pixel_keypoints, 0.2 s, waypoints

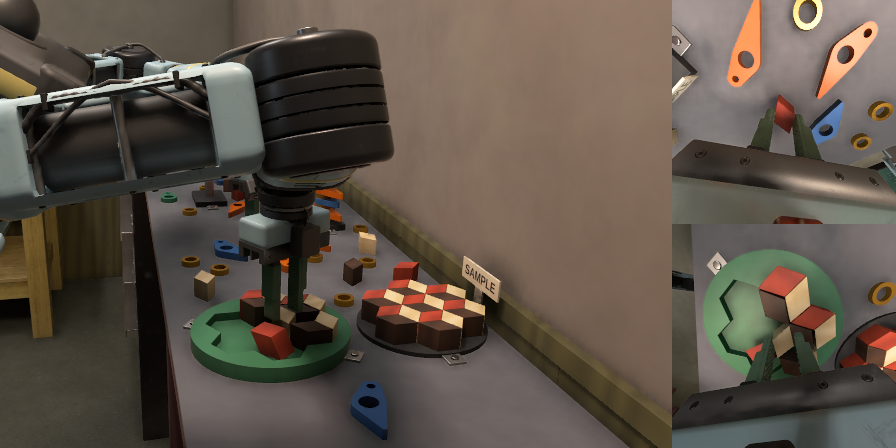R -66 102 842, -5 95 30, 68 -19 71, 29. L -137 3 1189, -4 95 30, -54 23 -81, 26. Base. Camera 401, 5 -95 -30

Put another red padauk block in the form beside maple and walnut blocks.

R450471495435615497461600494 L424391496416494498430487495 B499500500
